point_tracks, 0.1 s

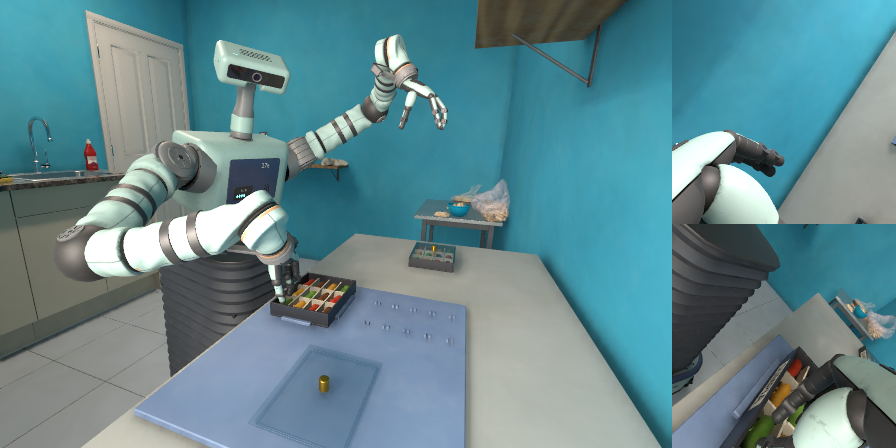R -97 136 635, 0 96 28, 33 -27 91, 7, tips 12 25 105, 13 53 106, 5 37 62. L 210 -245 811, -2 97 24, -82 -15 55, 81, tips 13 10 103, 18 -89 104, 3 -90 105. Camera 329, 2 -97 -24
0: (282.3, 234.3, 0.601)
1: (281.7, 296.2, 0.623)
2: (288.3, 289.8, 0.647)
3: (0.012, 0.025, 0.105)
4: (0.013, 0.053, 0.106)
5: (0.005, 0.037, 0.062)
10: (423.6, 71.9, 0.782)
11: (400.7, 124.6, 0.839)
12: (439.8, 123.9, 0.783)
13: (0.013, 0.010, 0.103)
14: (0.018, -0.089, 0.104)
15: (0.003, -0.090, 0.105)

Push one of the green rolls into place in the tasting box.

0: (282.6, 237.5, 0.603)
1: (282.0, 299.2, 0.624)
2: (288.6, 292.7, 0.649)
10: (423.6, 72.0, 0.782)
11: (400.7, 124.6, 0.839)
12: (439.9, 123.9, 0.784)
